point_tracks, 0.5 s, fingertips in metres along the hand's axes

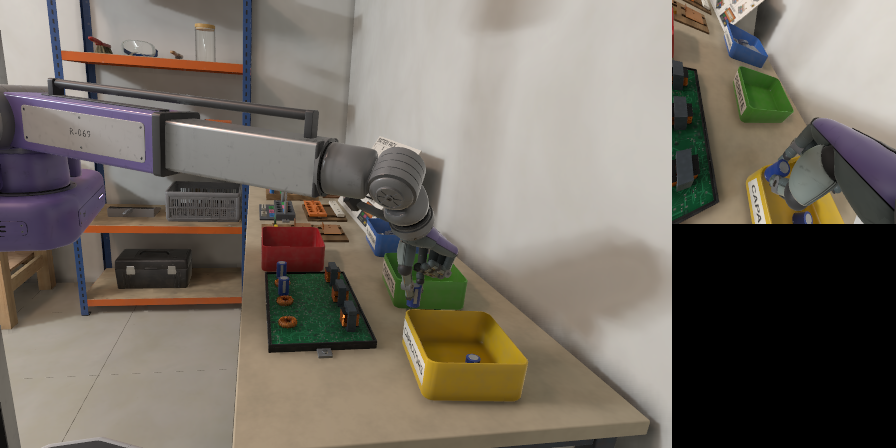R 133 109 740, -7 96 29, 68 -16 71, 0, tips 15 32 122, 16 62 122, 7 33 70, -8 29 64, -17 31 56. Base. Camera 417, 6 -96 -28
0: (423.6, 219.4, 0.706)
1: (411.3, 289.8, 0.733)
2: (417.9, 286.5, 0.747)
3 thumb: (0.015, 0.032, 0.122)
4 index: (0.016, 0.062, 0.122)
5 middle: (0.007, 0.033, 0.070)
6 ring: (-0.008, 0.029, 0.064)
7 little: (-0.017, 0.031, 0.056)
base: (0.000, 0.000, 0.000)

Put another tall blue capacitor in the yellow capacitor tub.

0: (469.2, 261.8, 0.699)
1: (455.2, 331.3, 0.727)
2: (461.6, 327.5, 0.740)
3 thumb: (0.020, 0.067, 0.103)
4 index: (0.023, 0.026, 0.106)
5 middle: (0.007, 0.032, 0.071)
6 ring: (-0.008, 0.029, 0.063)
7 little: (-0.017, 0.031, 0.057)
